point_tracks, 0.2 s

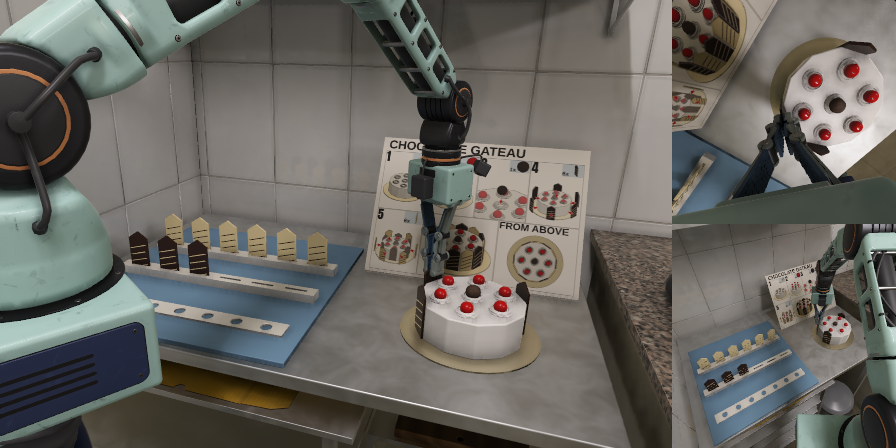R 173 70 884, 0 95 32, 58 26 -78, 3. Base. Camera 1251, 2 -94 -33
0: (437.3, 197.3, 0.846)
1: (428.4, 260.8, 0.892)
2: (437.7, 264.8, 0.875)
base: (0.000, 0.000, 0.000)

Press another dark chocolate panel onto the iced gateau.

0: (439.6, 197.7, 0.843)
1: (430.4, 261.6, 0.889)
2: (438.7, 265.3, 0.873)
